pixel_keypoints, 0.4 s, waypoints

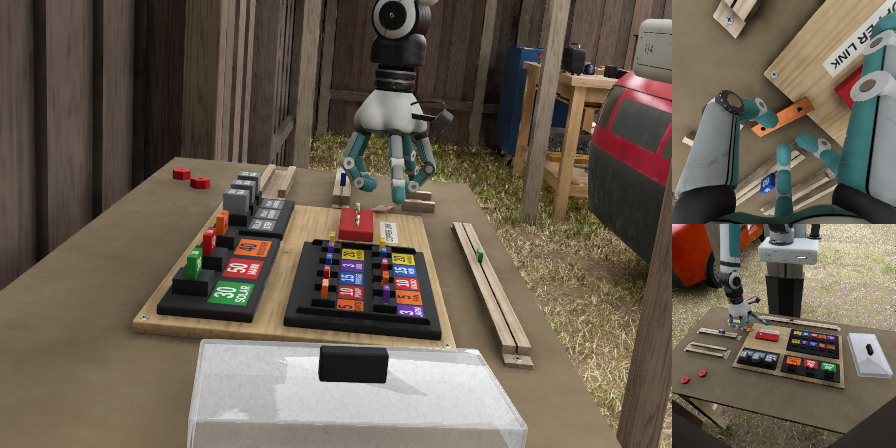R 69 -48 1171, -9 97 21, -97 -13 18, 32, tips 0 -24 132, 113 -37 129, 14 19 132, -14 19 132, -109 -35 133. Base. Camera 1153, 8 -96 -26

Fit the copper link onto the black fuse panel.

R551361505562484506524476508i498500502m500500500r500500500l496499496
